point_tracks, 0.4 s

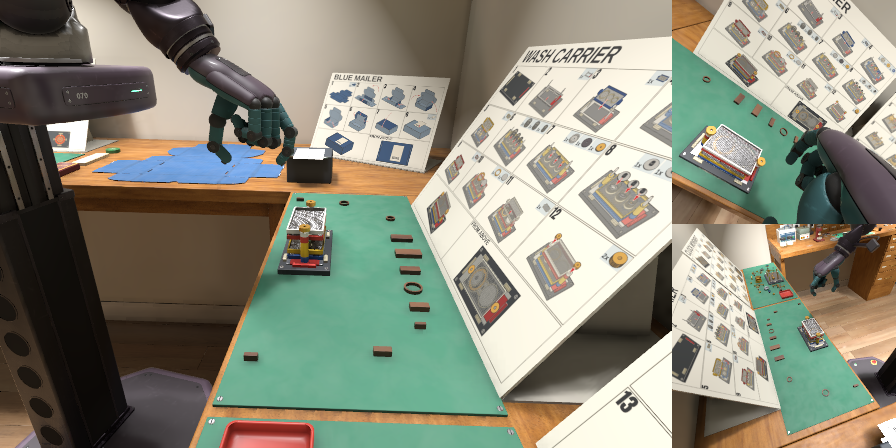R -114 -89 530, -3 92 39, 100 5 -6, 41, tips 15 8 117, 15 85 118, 6 44 74, -10 40 66, -22 39 59. Base. Camera 1186, 3 -92 -39
0: (247.0, 65.2, 0.483)
1: (230.9, 157.8, 0.532)
2: (274.5, 159.6, 0.529)
3: (0.015, 0.008, 0.117)
4: (0.015, 0.085, 0.118)
5: (0.006, 0.044, 0.074)
6: (-0.010, 0.040, 0.066)
7: (-0.022, 0.039, 0.059)
base: (0.000, 0.000, 0.000)

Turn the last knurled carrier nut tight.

done
